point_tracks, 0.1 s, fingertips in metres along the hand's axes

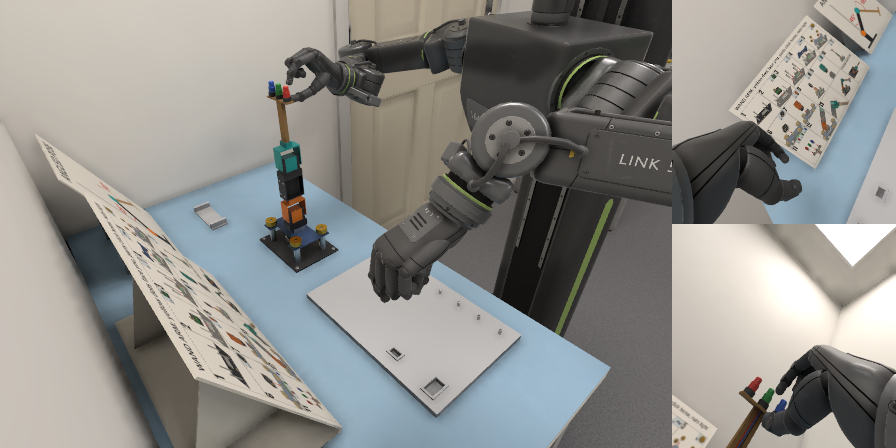R -85 -252 737, -74 58 -33, -24 -69 -68, 16, tips 12 11 104, 16 42 99, 5 37 62, -8 33 55, -18 33 50. L 75 77 483, 4 82 57, 96 -20 21, 14, tips 13 -21 105, 13 -58 105, 6 -36 62, -8 -34 56, -18 -33 50. Base. Camera 557, -4 -82 -57
0: (337.3, 52.1, 0.776)
1: (290.8, 91.2, 0.749)
2: (284.4, 72.5, 0.725)
3 thumb: (0.012, 0.011, 0.104)
4 index: (0.016, 0.042, 0.099)
5 middle: (0.005, 0.037, 0.062)
6 ring: (-0.008, 0.033, 0.055)
7 little: (-0.018, 0.033, 0.050)
10: (404.9, 202.4, 0.414)
11: (412.4, 285.7, 0.487)
12: (385.7, 292.4, 0.479)
13 thumb: (0.013, -0.021, 0.105)
14 index: (0.013, -0.058, 0.105)
15 middle: (0.006, -0.036, 0.062)
16 ring: (-0.008, -0.034, 0.056)
17 little: (-0.018, -0.033, 0.050)
base: (0.000, 0.000, 0.000)

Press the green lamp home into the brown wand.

0: (340.7, 48.6, 0.799)
1: (296.3, 88.2, 0.774)
2: (288.9, 66.1, 0.744)
3 thumb: (0.013, 0.011, 0.104)
4 index: (0.014, 0.061, 0.105)
7 little: (-0.017, 0.033, 0.049)
10: (405.7, 201.7, 0.414)
11: (412.9, 285.1, 0.487)
12: (386.4, 291.7, 0.479)
13 thumb: (0.012, -0.021, 0.105)
14 index: (0.013, -0.058, 0.106)
15 middle: (0.005, -0.036, 0.062)
16 ring: (-0.008, -0.034, 0.055)
17 little: (-0.017, -0.033, 0.050)
